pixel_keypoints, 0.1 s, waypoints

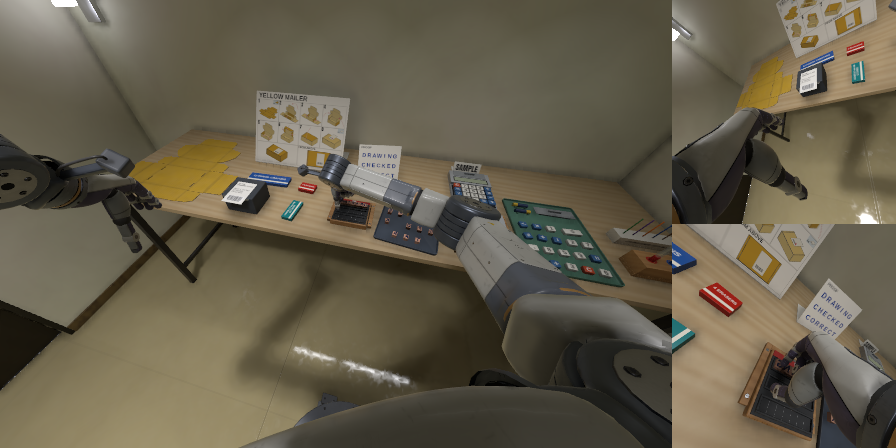R 15 -79 794, 0 68 73, 29 -70 65, 17, tips 15 24 124, 15 69 125, 6 43 74, -10 41 66, -22 39 60. L -374 -2 438, 0 69 73, 26 70 -66, 96, tips 15 12 123, 21 -106 124, 4 -106 125, -13 -107 122, -28 -104 102. Base. Camera 574, 0 -69 -72

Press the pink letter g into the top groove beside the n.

R512414490509464484513451494t500499500i500503501m500500499r500500499l501501499 L264418505301530504319468504 B500500500
